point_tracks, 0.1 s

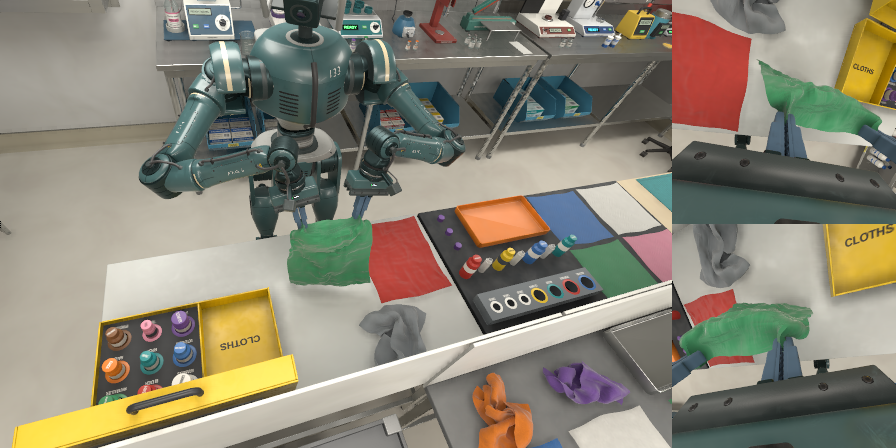R -87 -1 891, 12 72 69, -95 28 -12, 2. L 59 -28 931, -24 78 58, -91 3 -42, 2. Base. Camera 961, 13 -62 -77
0: (291.2, 185.6, 0.809)
1: (305.1, 221.3, 0.893)
2: (296.7, 223.8, 0.890)
10: (370.3, 174.0, 0.861)
11: (353.2, 212.7, 0.926)
12: (360.6, 212.5, 0.936)
base: (0.000, 0.000, 0.000)

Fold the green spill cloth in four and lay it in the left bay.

0: (290.2, 171.2, 0.785)
1: (304.3, 210.0, 0.867)
2: (296.2, 212.3, 0.864)
10: (370.7, 160.3, 0.839)
11: (354.1, 201.5, 0.902)
12: (361.0, 201.5, 0.911)
